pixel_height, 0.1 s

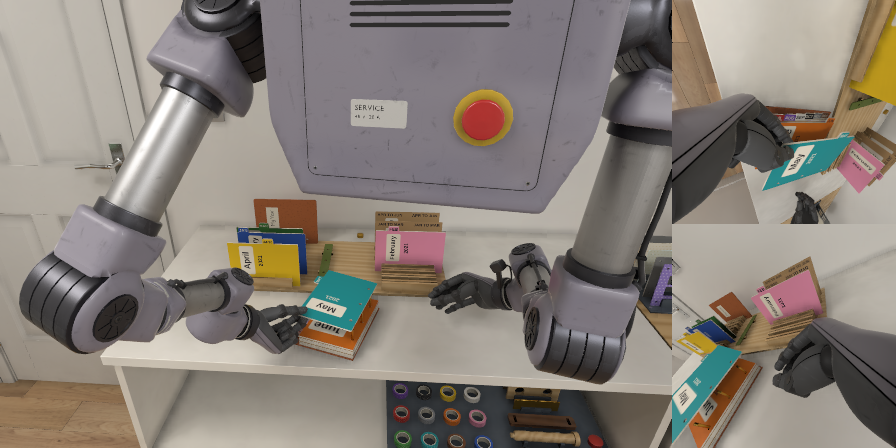R 211 608 804, -88 47 3, 11 15 98, 4, tips 15 37 125, 21 57 125, 5 57 125, -12 57 122, -30 58 110. L -84 607 759, 83 2 56, 11 -98 -14, 0, tips 15 -41 123, 21 -54 125, 5 -52 124, -12 -43 56, -28 -40 51. Base. Camera 690, -1 46 89, 100 2 0

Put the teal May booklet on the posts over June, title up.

R435298082t500500500i500500500m500499500r500500500l500500500 L302315077500501499501t504468482i499517492m500515491r500500500l500500500 B500500500
